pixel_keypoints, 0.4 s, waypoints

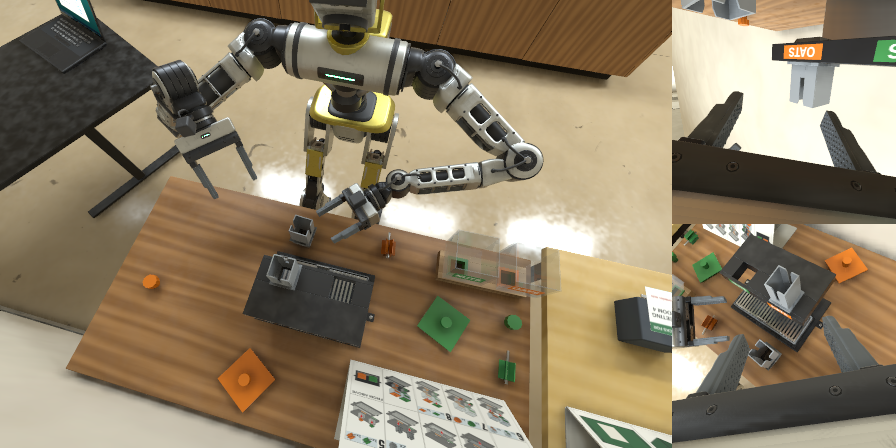R -217 -86 638, 36 83 41, -86 47 -19, 78. L -19 2 783, -86 51 1, 43 75 -50, 82. Base. Camera 933, -1 -39 -92

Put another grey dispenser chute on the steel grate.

R366357500 L524460508501526544477482483 B500500500
